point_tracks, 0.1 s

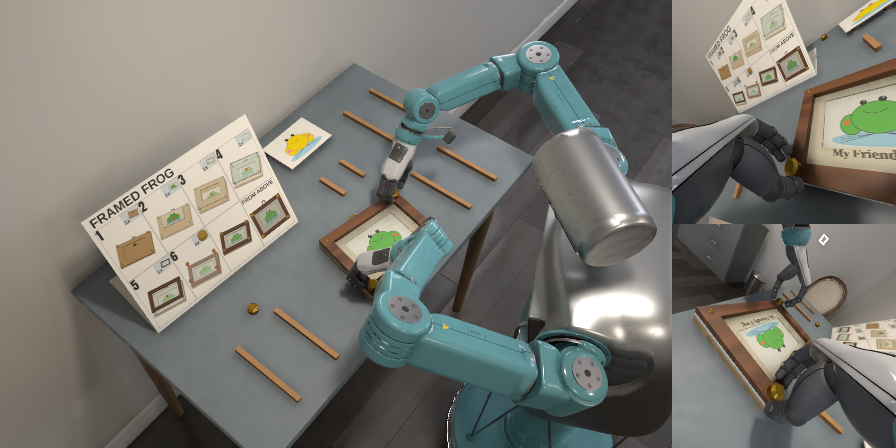R 144 -80 1534, 2 60 80, -62 63 -46, 34, tips 15 22 124, 24 71 125, 7 71 125. L 82 129 1378, 1 60 80, 99 10 -9, 34, tips 15 -22 124, 23 -71 125, 6 -71 125. Base. Camera 1234, -1 -60 -80
0: (397.0, 156.9, 1.438)
1: (400.2, 183.5, 1.547)
2: (387.4, 197.0, 1.522)
3: (0.015, 0.022, 0.124)
4: (0.024, 0.071, 0.125)
5: (0.007, 0.071, 0.125)
10: (374.3, 250.9, 1.282)
11: (384.3, 282.8, 1.376)
12: (359.9, 280.1, 1.381)
13: (0.015, -0.022, 0.124)
14: (0.023, -0.071, 0.125)
15: (0.006, -0.071, 0.125)
base: (0.000, 0.000, 0.000)

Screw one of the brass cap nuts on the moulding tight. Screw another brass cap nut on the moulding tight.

0: (397.0, 157.2, 1.437)
1: (396.4, 182.3, 1.549)
2: (391.1, 198.7, 1.518)
10: (374.9, 251.2, 1.283)
11: (384.3, 279.2, 1.383)
12: (360.7, 284.1, 1.376)
13: (0.016, -0.022, 0.124)
15: (0.006, -0.072, 0.125)
